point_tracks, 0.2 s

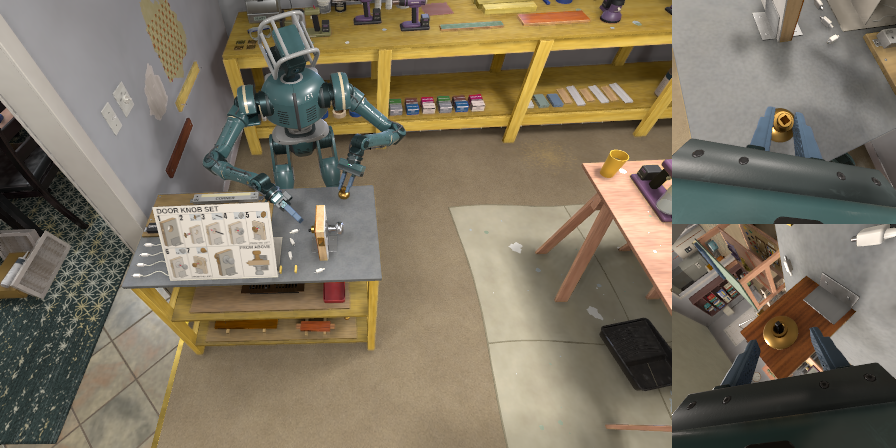R -145 -21 1450, 72 69 -8, 2 10 99, 68. L 35 -155 1625, -32 92 23, -87 -38 31, 25. Base. Camera 1258, -6 -62 -78
0: (275.9, 196.7, 1.459)
1: (296.4, 216.4, 1.406)
2: (299.0, 219.0, 1.494)
10: (352.2, 161.2, 1.598)
11: (338.5, 185.7, 1.632)
12: (347.6, 189.4, 1.618)
base: (0.000, 0.000, 0.000)

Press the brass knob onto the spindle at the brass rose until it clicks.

0: (276.4, 182.6, 1.463)
1: (297.1, 203.2, 1.415)
2: (299.0, 205.0, 1.511)
10: (352.2, 159.5, 1.585)
11: (338.7, 184.3, 1.609)
12: (342.9, 186.3, 1.605)
